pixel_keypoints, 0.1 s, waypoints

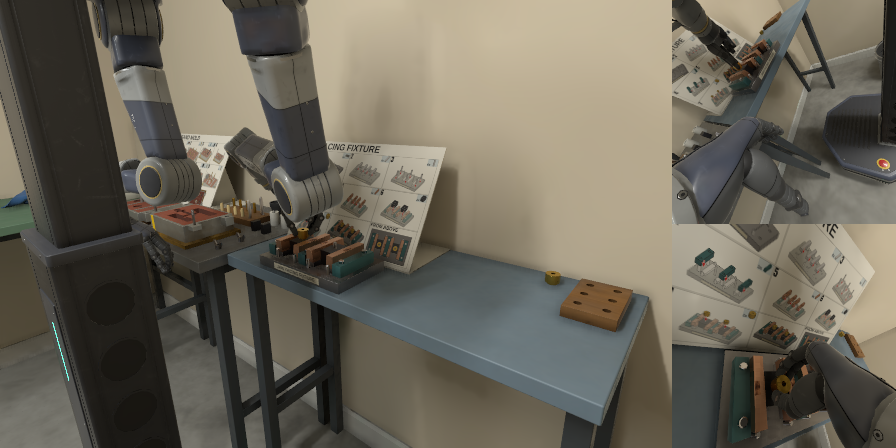R -82 15 979, 5 95 30, 97 -12 22, 19, tips 15 31 124, 24 64 124, 6 65 124, -10 42 56, -22 42 51. L -464 106 963, 4 95 30, -100 4 1, 96, tips 15 12 123, 21 -106 124, 4 -106 125, -13 -107 122, -28 -104 102. Base. Camera 1203, -4 -95 -30

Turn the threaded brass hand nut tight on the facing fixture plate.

R463435500461508501471507499t501510497i500496499m500495498r500500500l501499501 L296493499281566499330563499 B500500500
